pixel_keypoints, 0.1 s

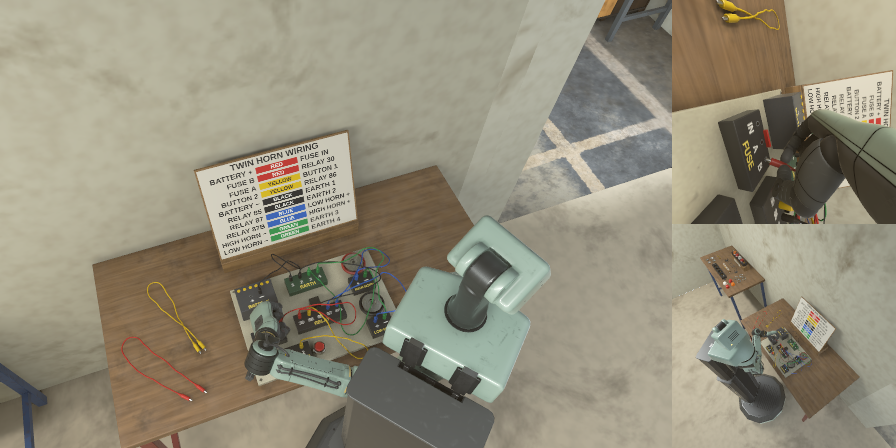R -161 286 1623, 49 10 87, -60 -69 41, 0, tips 22 42 129, 25 64 131, 8 54 75, -14 52 67. Base. Camera 1574, 3 -56 -83

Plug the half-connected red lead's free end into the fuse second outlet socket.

R419649500447649498442637500t500505498i501495497m500500500r500500500 B500500500
